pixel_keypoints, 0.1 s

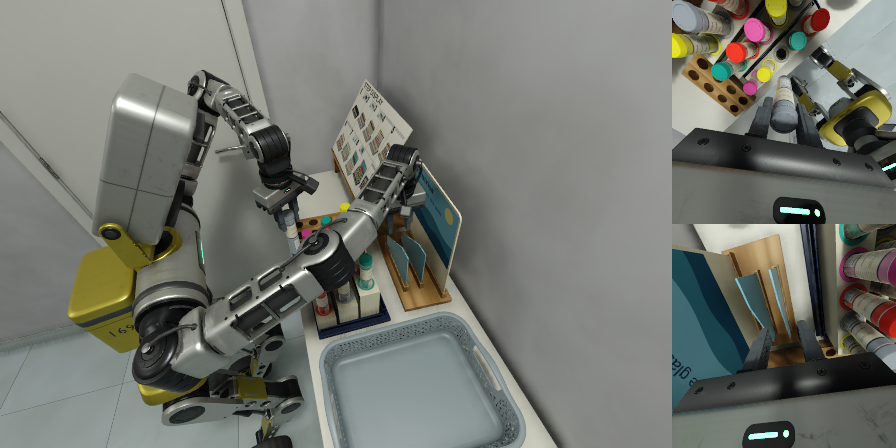R 166 7 795, 11 70 70, -97 22 -6, 38. L -114 -7 723, 7 70 71, -65 57 -50, 31. Base. Camera 791, -8 -71 -70

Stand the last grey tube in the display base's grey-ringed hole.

R563461527571507524552514525 L449453503455514513462506492 B500500500
